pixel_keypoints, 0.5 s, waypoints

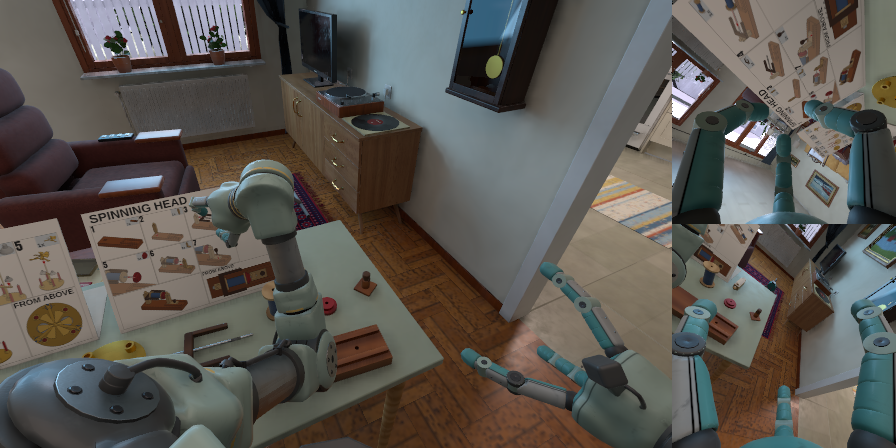R 240 134 406, -34 -33 88, 91 -36 22, 142, tips 0 -82 147, 71 41 147, -71 41 147. L -245 -16 658, -60 13 79, 23 97 2, 42, tips 0 33 145, 23 -13 145, -23 -14 145. Base. Head 38 37. Camera 1450, 0 -80 -60

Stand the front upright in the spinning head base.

R796774501635698501734617500 L453498669437536648436492670t500502501i507496502m493496502 B500500500
